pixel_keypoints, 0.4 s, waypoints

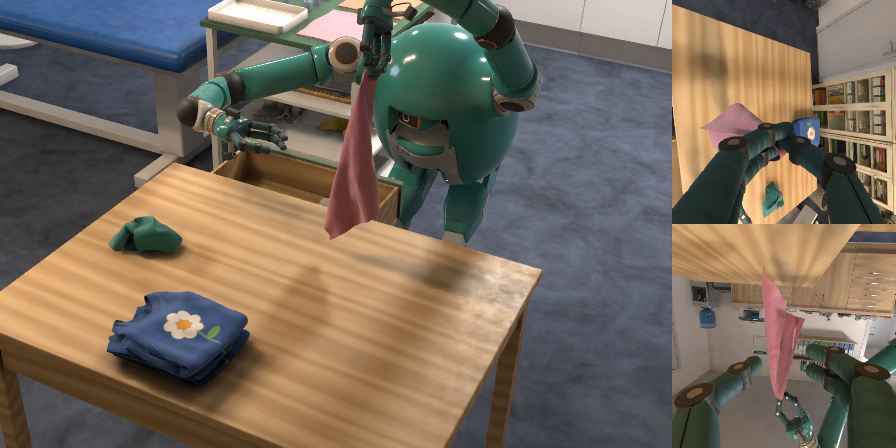R -141 -176 2113, 84 36 -41, 53 -35 78, 45, tips 0 -32 146, 12 30 147, -12 30 147. L 72 -305 1880, -9 98 -15, -44 -17 -88, 0, tips 0 3 145, 12 2 145, -12 -6 148. Base. Camera 1978, 2 -84 -55

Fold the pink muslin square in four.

R394356500t500500500i500500500m500500500 L540185500t500484491i500509495m500517491 B500500500
